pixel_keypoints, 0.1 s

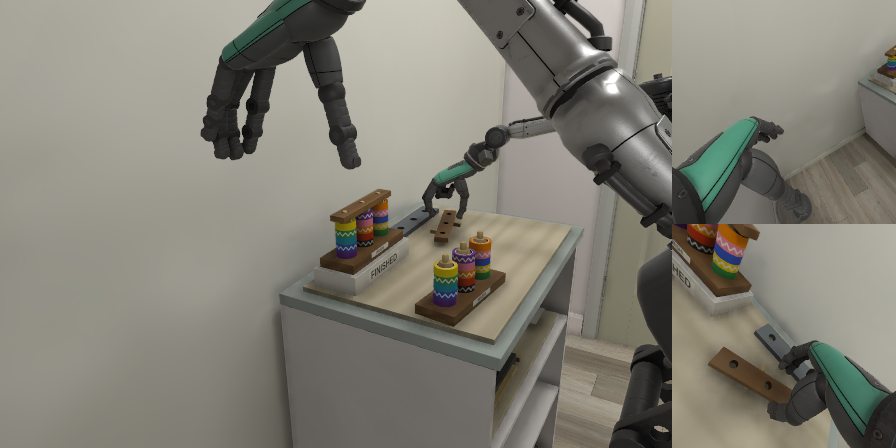R 272 -29 1365, 0 93 37, -95 -11 28, 50, tips 15 14 124, 24 79 125, 6 79 125, -10 40 66, -21 39 60. L -38 -67 487, 5 93 36, 83 16 -53, 96, tips 15 12 123, 21 -106 124, 4 -106 125, -13 -107 122, -28 -104 102. Base. Camera 532, -5 -93 -36

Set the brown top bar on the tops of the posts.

R612422504620493505596489503t500503500i500495500m500495500r500500500l500500500 L446169500 B500500500
